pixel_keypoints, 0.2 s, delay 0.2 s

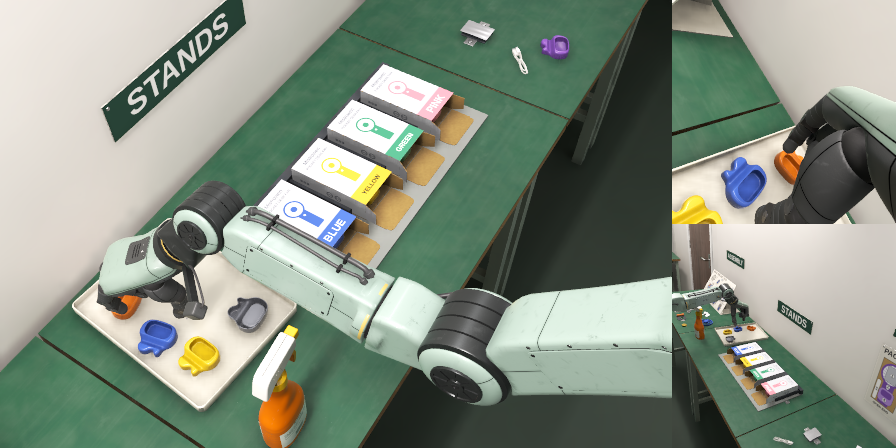R -270 121 1083, 1 52 85, -100 -6 5, 44, tips 19 13 149, 20 99 150, 8 52 89, -14 49 80. Base. Camera 1008, -3 -60 -80

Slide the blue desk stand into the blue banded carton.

R297589522340647519295643520t500500500i500500500m500500500r500500500 B500500500
